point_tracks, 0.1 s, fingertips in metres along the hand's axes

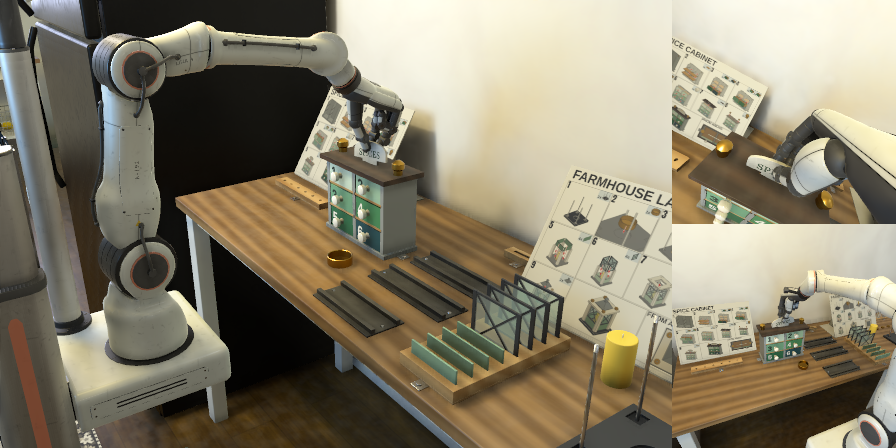R 83 -192 1595, 2 82 58, 84 -33 44, 0, tips 22 56 176, 33 76 179, 8 76 178, -14 61 79, -31 60 72. Base. Camera 694, -2 -92 -39
0: (370.5, 95.4, 1.526)
1: (366.5, 143.3, 1.591)
2: (373.3, 141.0, 1.600)
3 thumb: (0.022, 0.056, 0.176)
4 index: (0.033, 0.076, 0.179)
5 middle: (0.008, 0.076, 0.178)
6 ring: (-0.014, 0.061, 0.079)
7 little: (-0.031, 0.060, 0.072)
base: (0.000, 0.000, 0.000)

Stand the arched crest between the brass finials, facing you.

0: (373.2, 100.5, 1.523)
1: (367.0, 146.9, 1.593)
2: (373.9, 144.7, 1.602)
3 thumb: (0.026, 0.089, 0.162)
4 index: (0.029, 0.057, 0.170)
5 middle: (0.007, 0.060, 0.170)
6 ring: (-0.014, 0.062, 0.079)
